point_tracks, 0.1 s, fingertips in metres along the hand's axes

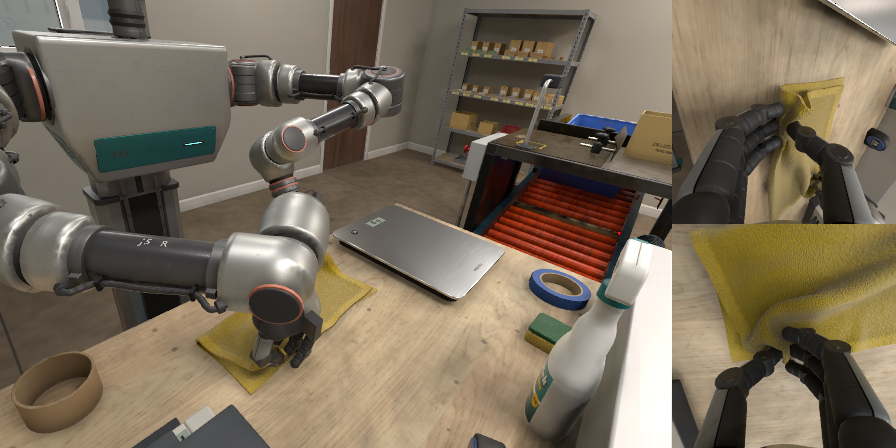R -82 195 521, -15 79 60, 65 -38 66, 5, tips 0 -10 145, 23 7 146, 0 13 147, -23 7 146. L -52 75 730, 34 93 12, 70 -17 -69, 7, tips 0 12 145, 23 -9 146, 0 -13 148, -23 -10 146. Camera 445, 8 -88 -46
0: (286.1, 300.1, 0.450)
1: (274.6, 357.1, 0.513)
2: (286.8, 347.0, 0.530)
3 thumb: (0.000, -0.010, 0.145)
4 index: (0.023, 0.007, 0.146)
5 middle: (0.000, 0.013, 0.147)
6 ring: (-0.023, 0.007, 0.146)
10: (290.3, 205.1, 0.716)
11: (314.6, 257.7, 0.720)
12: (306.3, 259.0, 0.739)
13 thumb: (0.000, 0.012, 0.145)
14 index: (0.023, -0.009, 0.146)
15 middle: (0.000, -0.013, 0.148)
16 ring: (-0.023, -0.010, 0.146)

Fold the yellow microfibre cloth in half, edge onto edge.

0: (284.3, 302.0, 0.448)
1: (269.4, 361.9, 0.507)
2: (288.3, 346.3, 0.532)
3 thumb: (0.000, -0.022, 0.146)
4 index: (0.023, 0.020, 0.147)
5 middle: (0.000, 0.022, 0.147)
6 ring: (-0.023, 0.020, 0.147)
10: (290.3, 205.1, 0.715)
11: (313.5, 257.9, 0.722)
12: (307.3, 258.9, 0.736)
13 thumb: (0.000, 0.009, 0.144)
15 middle: (0.000, -0.010, 0.147)
16 ring: (-0.023, -0.009, 0.146)
